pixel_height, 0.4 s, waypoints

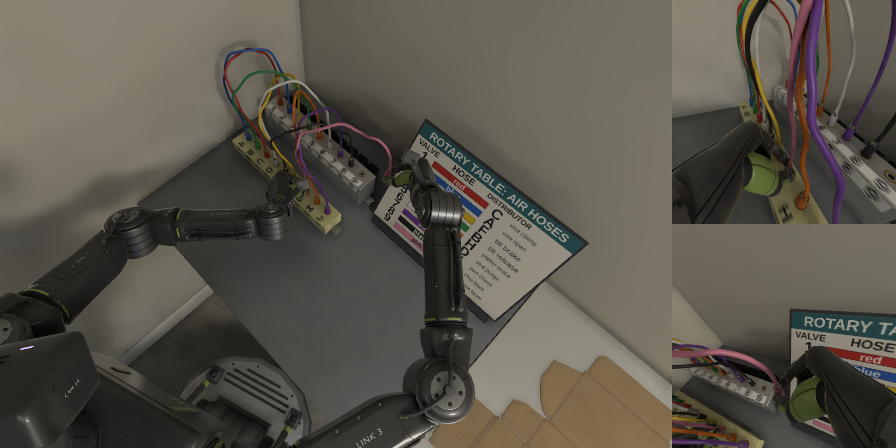R 130 810 490, -60 71 36, 63 15 76, 2, tips 15 35 124, 16 58 125, 7 45 62, -10 43 56, -22 42 51. L -72 958 544, 53 76 38, 57 1 -82, 0, tips 16 -37 124, 17 -54 126, 6 -45 63, -10 -42 56, -22 -42 51. Base. Camera 1034, 1 91 42, 100 -1 0

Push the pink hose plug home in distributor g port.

R381173209501522496498t504518494i502483493m500500501r500500500l501499501 L302185080498500501505t499509500i498488500m500500509r500501506l501503506 B500500500
